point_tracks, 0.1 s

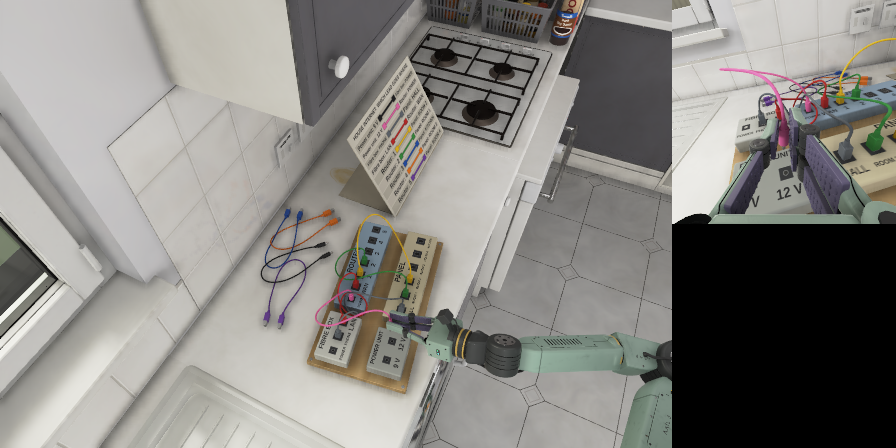R 139 231 1168, -84 -17 51, 50 -58 64, 11. Base. Camera 1197, -6 -61 -79
0: (444.1, 337.0, 1.107)
1: (391.9, 327.0, 1.158)
2: (397.6, 317.6, 1.178)
base: (0.000, 0.000, 0.000)

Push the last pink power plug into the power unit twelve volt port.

0: (448.5, 342.9, 1.137)
1: (396.2, 335.0, 1.176)
2: (398.6, 327.7, 1.188)
